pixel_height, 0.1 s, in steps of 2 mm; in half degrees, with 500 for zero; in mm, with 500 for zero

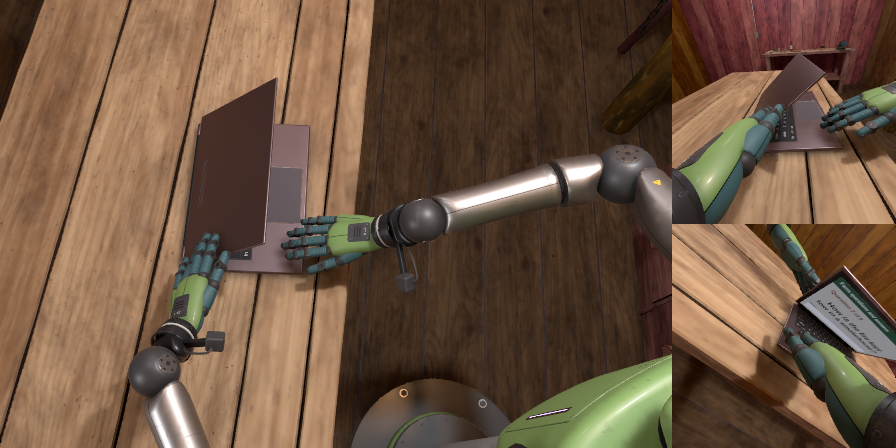R 64 1070 364, -11 99 1, -99 -11 6, 30, tips 56 104 74, 27 144 97, 5 153 103, -18 145 97, -40 123 85. L -131 1027 284, 52 81 29, 26 17 -95, 31, tips 55 -104 75, 27 -145 95, 4 -154 101, -17 -143 100, -40 -123 85. Camera 1917, 5 92 38, 100 -5 0

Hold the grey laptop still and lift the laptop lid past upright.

R338259424500500500499t500500500i500500500m500500500r500501500l500499499 L233293445500500500499t501501500i500501502m500501500r500497496l500499499
